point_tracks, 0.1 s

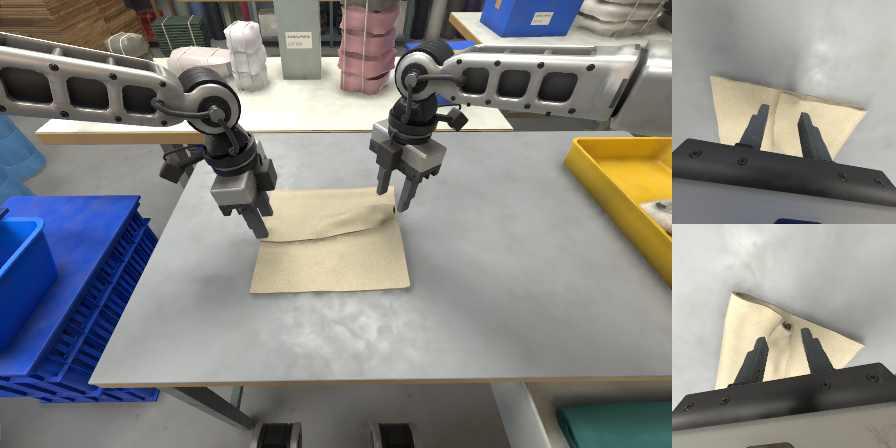R 102 -50 517, -5 69 72, 59 61 -53, 44. L -123 -6 490, 12 65 75, 1 -75 66, 39. Base. Head 0 49. Camera 1161, 0 -66 -75
0: (407.9, 133.8, 0.430)
1: (380.1, 185.3, 0.534)
2: (404.7, 205.1, 0.500)
10: (235.8, 162.1, 0.400)
11: (265.3, 207.1, 0.509)
12: (259.2, 232.9, 0.471)
base: (0.000, 0.000, 0.000)
head: (0.000, 0.850)

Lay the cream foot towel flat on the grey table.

0: (408.5, 134.6, 0.433)
1: (382.0, 184.4, 0.539)
2: (401.8, 206.2, 0.501)
10: (237.8, 160.1, 0.406)
11: (266.6, 204.9, 0.515)
12: (260.6, 230.3, 0.476)
head: (0.000, 0.848)
